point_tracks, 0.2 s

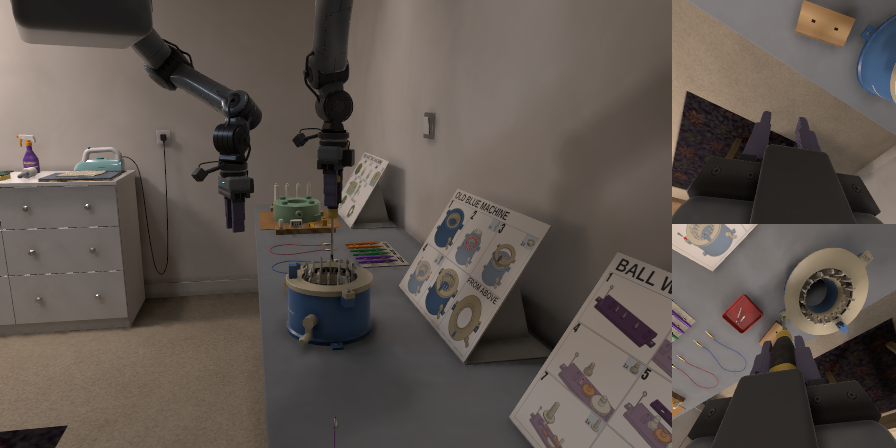R -7 -56 1140, -1 97 23, -27 22 -94, 30. L -246 3 1217, -1 97 23, 50 20 -84, 36. Base. Camera 473, 1 -97 -23
0: (332.6, 145.5, 1.112)
1: (335.0, 196.5, 1.164)
2: (329.1, 200.3, 1.117)
10: (232.3, 175.3, 1.190)
11: (238.2, 226.6, 1.193)
12: (230.7, 221.9, 1.241)
base: (0.000, 0.000, 0.000)

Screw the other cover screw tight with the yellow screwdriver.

0: (332.0, 146.9, 1.112)
1: (334.0, 199.1, 1.148)
2: (329.2, 200.4, 1.132)
10: (232.2, 175.4, 1.190)
11: (238.0, 226.6, 1.193)
12: (230.5, 221.9, 1.241)
